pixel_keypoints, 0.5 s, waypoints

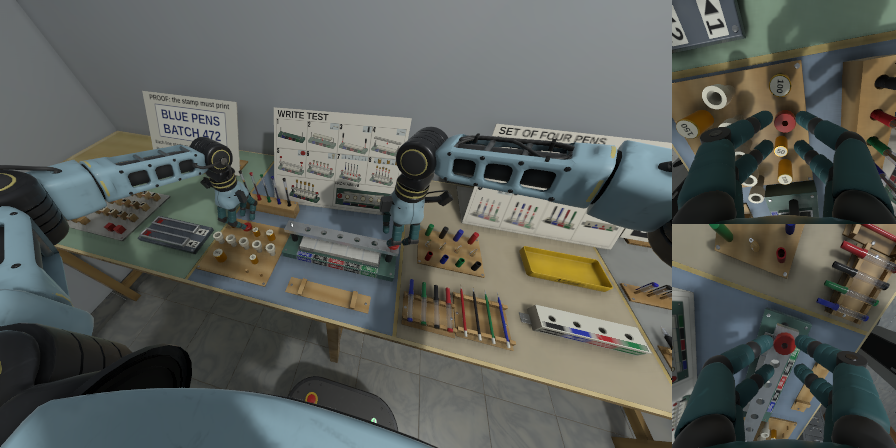R 144 26 538, 1 64 77, 9 76 -64, 22, tips 19 -19 131, 19 19 131, -19 19 131, -19 -19 131. L -284 -15 680, 0 64 76, 42 -69 59, 23, tips 19 20 131, 19 -19 131, -19 -20 131, -19 20 131. Base. Head 15 50. Camera 567, 0 -64 -77

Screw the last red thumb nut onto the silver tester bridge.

R570460500556503504561527495t500500500i500500500m500500500r500500500 L393446498411486495404497503t500501501i500500500m500501500r500500500 E500500
